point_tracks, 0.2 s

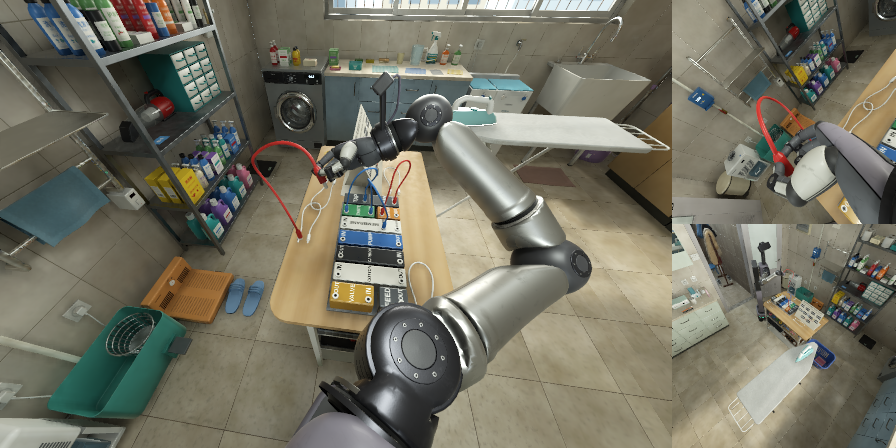R -35 -83 390, -73 64 -23, -47 -22 86, 2, tips 14 29 91, 15 49 92, 5 38 52, -9 36 47. Base. Head -54 48. Camera 1464, 0 -67 -74
0: (363.3, 137.1, 0.418)
1: (317.5, 175.4, 0.381)
2: (312.5, 174.9, 0.400)
3: (0.014, 0.029, 0.091)
4: (0.015, 0.049, 0.092)
5: (0.005, 0.038, 0.052)
6: (-0.009, 0.036, 0.047)
base: (0.000, 0.000, 0.000)
head: (-0.939, 0.836)

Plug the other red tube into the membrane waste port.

0: (361.9, 137.0, 0.418)
1: (315.6, 175.2, 0.381)
2: (311.2, 174.7, 0.399)
3: (0.015, 0.045, 0.082)
4: (0.019, 0.032, 0.079)
6: (-0.009, 0.036, 0.048)
base: (-0.005, -0.004, -0.006)
